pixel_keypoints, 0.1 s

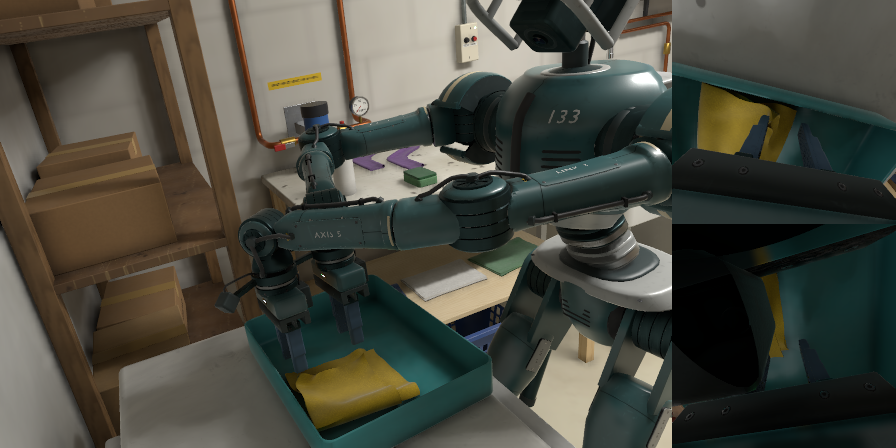R 22 175 859, 19 94 27, -41 -17 89, 41. L -66 209 819, 18 94 28, -42 -18 89, 41. Base. Camera 1390, -14 -92 -38

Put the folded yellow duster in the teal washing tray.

R500536474522649481503625486 L440572471448662484464690480
